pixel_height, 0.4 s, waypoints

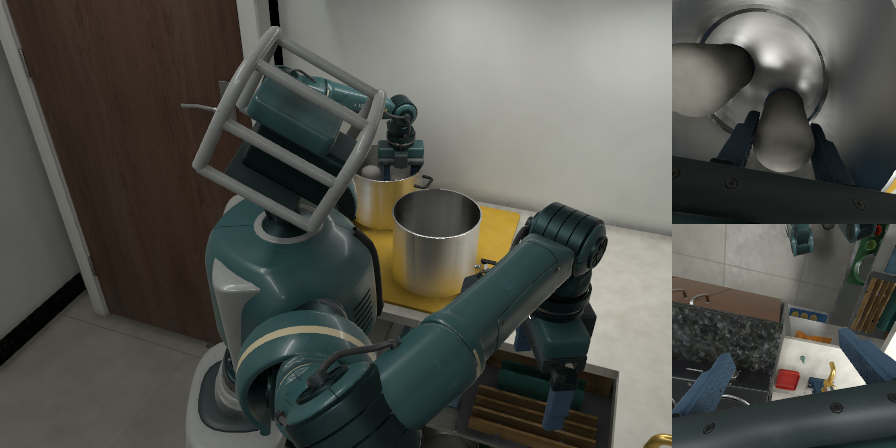R 217 599 519, 0 100 0, -4 0 100, 110. L 127 853 1379, 0 100 0, 100 0 -6, 51. Base. Camera 951, -2 57 82, 100 4 0

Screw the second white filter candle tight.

R537377353500500500500 L399187092500602500488 B500500500
